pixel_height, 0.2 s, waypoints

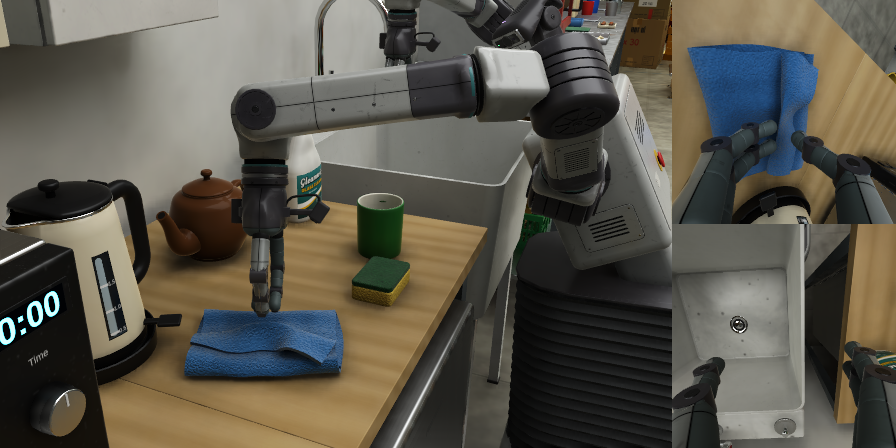R 135 311 1379, 0 100 0, -42 0 -91, 126, tips 0 -75 146, 12 74 147, -12 74 147. L -94 428 728, -1 94 -35, -4 -35 -93, 15, tips 0 16 145, 12 -16 146, -12 -15 146. Camera 501, 0 40 92, 100 0 0

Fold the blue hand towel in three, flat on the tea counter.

R398097191500500500500 L262302080514500500491t500496500i500505500m500505500
